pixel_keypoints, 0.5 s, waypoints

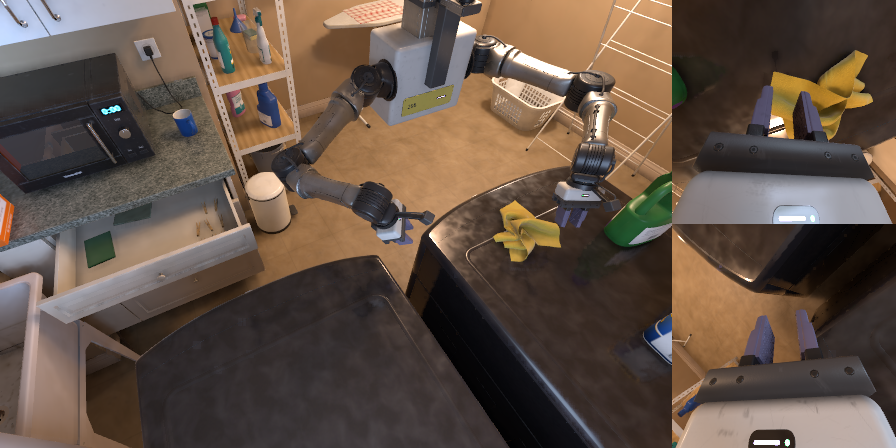R 179 26 874, 57 43 70, -13 89 -44, 30. L 635 -10 917, 1 87 50, -100 -3 6, 28. Base. Camera 1088, -3 -62 -78

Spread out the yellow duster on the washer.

R620488491631511493620532511 L745432500 B500500500
